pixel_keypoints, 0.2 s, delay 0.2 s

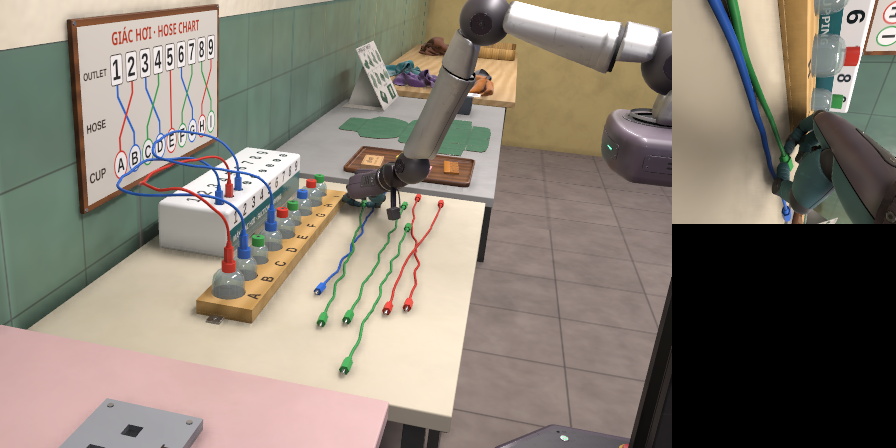R 68 -45 1735, 7 39 92, -98 -12 13, 3, tips 16 33 106, 18 58 107, 7 44 68, -10 40 60, -21 39 54. Base. Camera 566, 6 -93 -35

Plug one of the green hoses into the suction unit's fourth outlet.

R525424495531457495525455495t504518489i504483490m500500495r499502496l500501499 B500500500
